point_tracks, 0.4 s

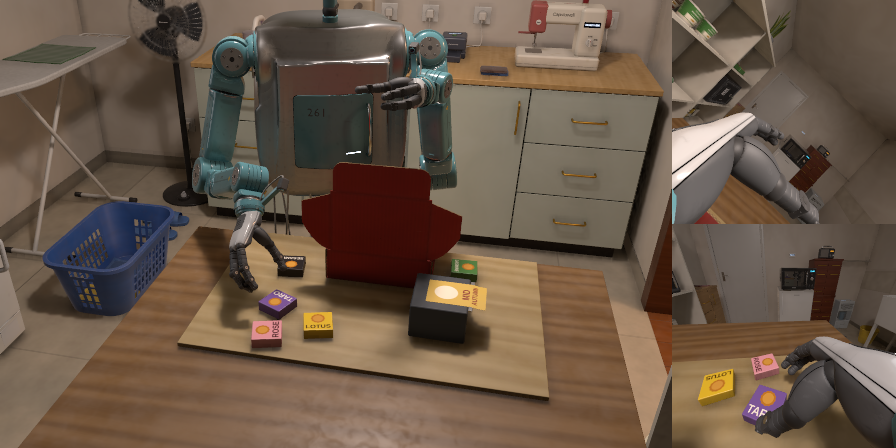R -143 104 1347, 51 86 3, -60 38 -70, 76, tips 15 1 125, 21 92 125, 4 92 125. L 72 -248 1255, -92 16 -35, -38 -34 86, 96, tips 15 12 123, 21 -106 124, 4 -106 125. Base. Camera 834, 0 -87 -49
0: (235.8, 223.6, 1.343)
1: (281.2, 263.7, 1.380)
2: (249.6, 284.1, 1.313)
3: (0.015, 0.001, 0.125)
4: (0.021, 0.092, 0.125)
5: (0.004, 0.092, 0.125)
10: (427.2, 88.6, 1.297)
11: (360.0, 89.0, 1.305)
12: (386.3, 99.1, 1.205)
13: (0.015, 0.012, 0.123)
14: (0.021, -0.106, 0.124)
15: (0.004, -0.106, 0.125)
base: (0.000, 0.000, 0.000)

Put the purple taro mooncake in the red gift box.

0: (239.9, 234.0, 1.348)
1: (285.1, 273.5, 1.385)
2: (254.0, 294.4, 1.318)
3: (0.015, 0.002, 0.125)
4: (0.021, 0.093, 0.126)
10: (427.1, 88.6, 1.297)
11: (360.0, 89.0, 1.305)
12: (386.3, 99.0, 1.205)
